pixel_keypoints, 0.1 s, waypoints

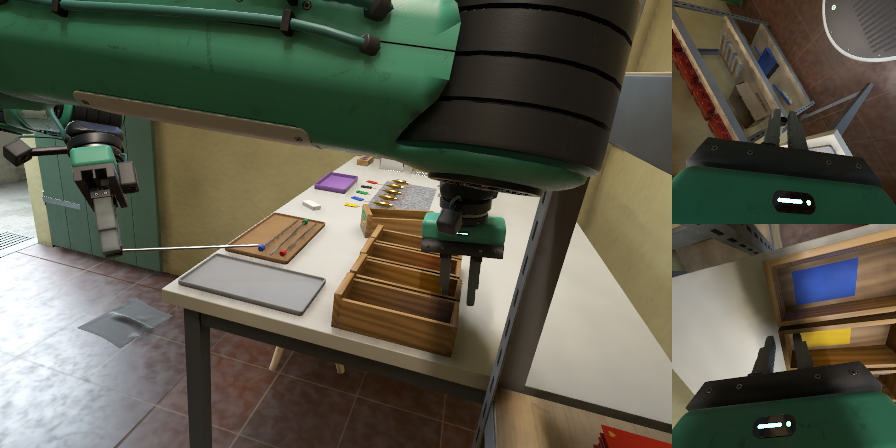R 184 107 642, 2 95 32, -95 -8 30, 26. L -297 29 563, 28 93 -24, -29 32 90, 11. Camera 358, 9 -93 -36

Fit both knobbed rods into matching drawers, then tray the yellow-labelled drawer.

R626490500636605499604600499 L266410504280533498277527515
